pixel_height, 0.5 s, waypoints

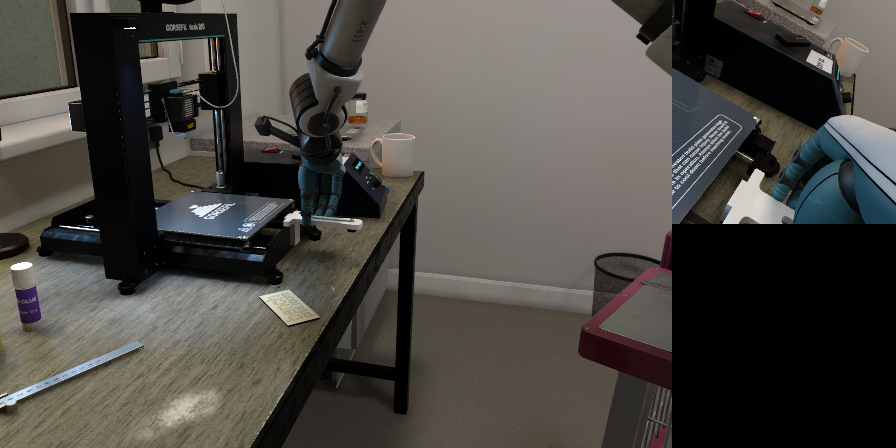R -44 321 978, -15 99 3, 23 0 97, 22, tips 15 26 124, 21 63 125, 4 62 125, -13 62 121. Camera 399, 0 33 95, 100 0 0

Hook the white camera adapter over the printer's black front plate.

R309214078500500500526t500489500i500515500m500515500r500515500
